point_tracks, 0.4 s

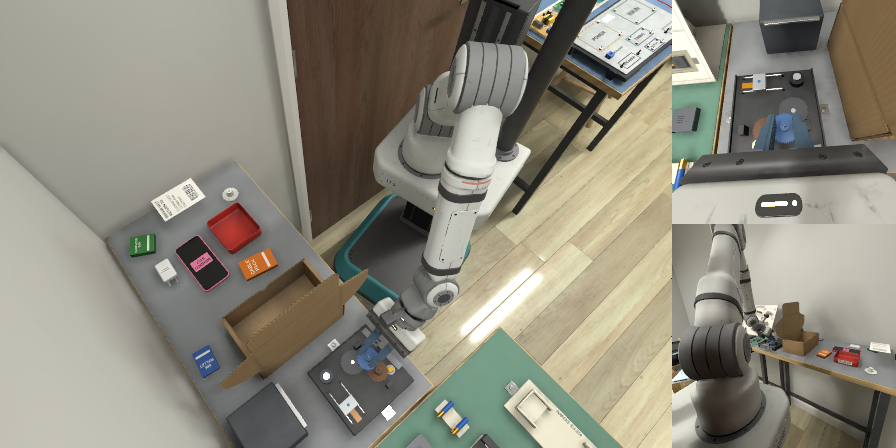R 70 278 883, -53 74 42, -64 -67 38, 23. Camera 1819, 0 -49 -87
0: (402.0, 317.9, 0.833)
1: (374.9, 362.5, 0.875)
2: (361.4, 346.4, 0.892)

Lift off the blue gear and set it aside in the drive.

0: (401.7, 319.5, 0.843)
1: (374.8, 363.5, 0.885)
2: (361.5, 347.6, 0.902)
